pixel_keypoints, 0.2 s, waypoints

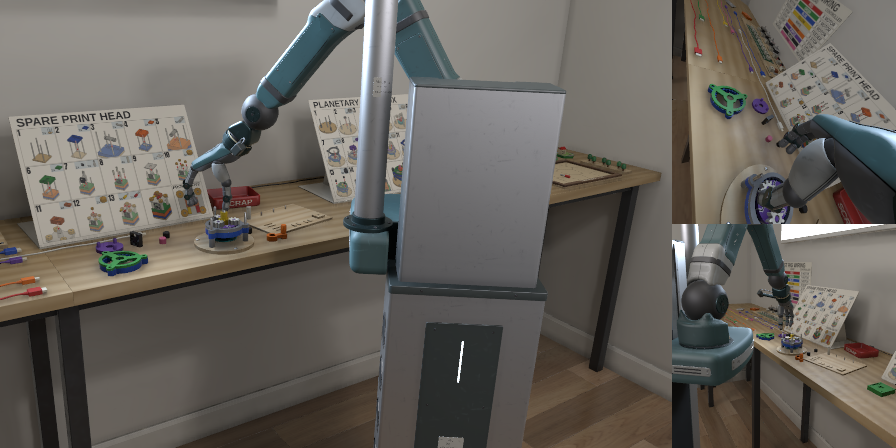R -278 -49 1463, -5 94 33, -95 -15 29, 66, tips 15 7 125, 24 88 126, 6 87 126. Base. Camera 558, 4 -94 -33

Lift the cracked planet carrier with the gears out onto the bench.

R387385516406468514371460518t500500500i500500500m500500500 B500500500
